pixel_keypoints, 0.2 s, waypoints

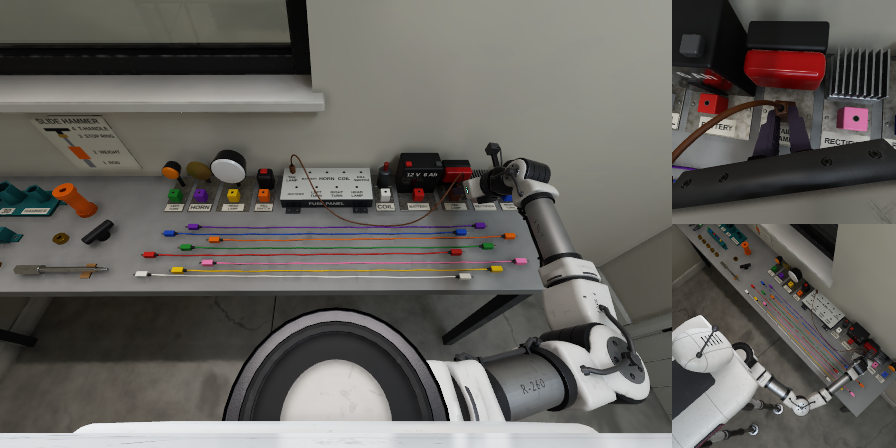R 363 -97 799, -17 2 99, 95 -26 17, 13. Base. Head 0 55. Camera 1450, 0 -57 -82

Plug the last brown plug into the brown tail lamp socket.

R652438497617451496630446499 B500500500 E499500
